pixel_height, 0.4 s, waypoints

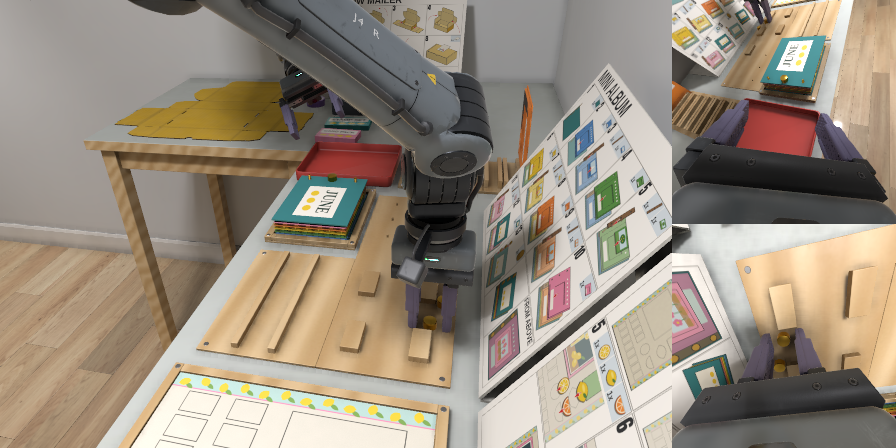R 98 449 502, 0 100 0, -97 0 24, 32. L -60 357 1003, 23 55 -80, -91 40 2, 94. Base. Camera 463, -3 52 86, 100 5 0

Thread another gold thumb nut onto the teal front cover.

R429315015500500500495 L315120107 B500500500
